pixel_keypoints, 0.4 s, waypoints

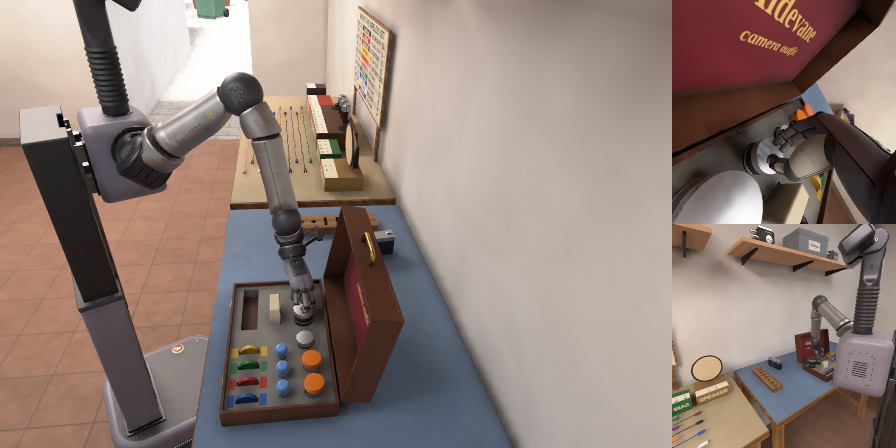R -76 189 1006, -6 85 52, 37 50 -78, 11, tips 13 28 103, 20 52 104, 5 52 104, -8 34 55. Base. Camera 803, 4 -83 -56

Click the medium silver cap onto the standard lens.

R468564508464615511469631505t499496502i500503501m500503501r500500501 B500500500
